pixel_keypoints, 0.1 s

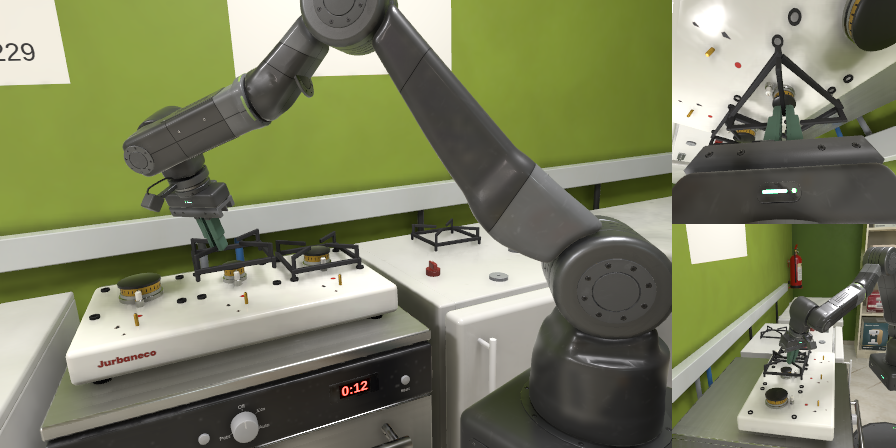R -225 36 835, 21 82 53, -91 -3 42, 6. Base. Camera 1215, -7 -97 -23

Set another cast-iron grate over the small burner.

R358456502386537504379536501 B500500500
